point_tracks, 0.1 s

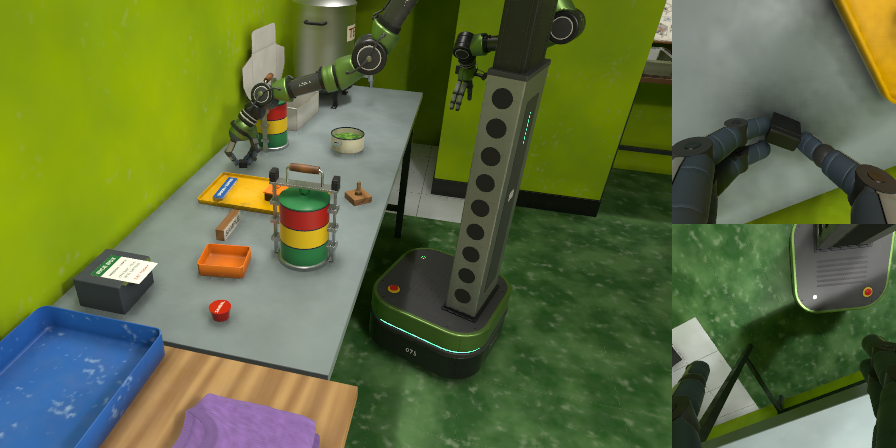R 493 -477 2067, -3 85 52, -56 42 -72, 126, tips 0 -75 146, 12 74 147, -12 74 147. L -309 -211 1746, -15 74 66, -85 25 -47, 21, tips 0 19 145, 12 -20 146, -12 -19 146. Base. Camera 1566, 3 -85 -52
0: (466.5, 69.7, 2.004)
1: (468.6, 96.0, 2.119)
2: (454.1, 105.4, 2.014)
3: (0.000, -0.075, 0.146)
4: (0.012, 0.074, 0.147)
5: (-0.012, 0.074, 0.147)
10: (242.2, 127.9, 1.667)
11: (235.3, 160.3, 1.737)
12: (246.9, 157.8, 1.756)
13: (0.000, 0.019, 0.145)
14: (0.012, -0.020, 0.146)
15: (-0.012, -0.019, 0.146)
base: (0.000, 0.000, 0.000)

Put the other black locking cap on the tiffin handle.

4: (0.012, 0.073, 0.147)
10: (242.2, 127.2, 1.666)
11: (238.2, 159.0, 1.741)
12: (243.9, 157.8, 1.750)
13: (0.000, 0.003, 0.138)
14: (0.012, -0.006, 0.142)
15: (-0.012, -0.008, 0.142)
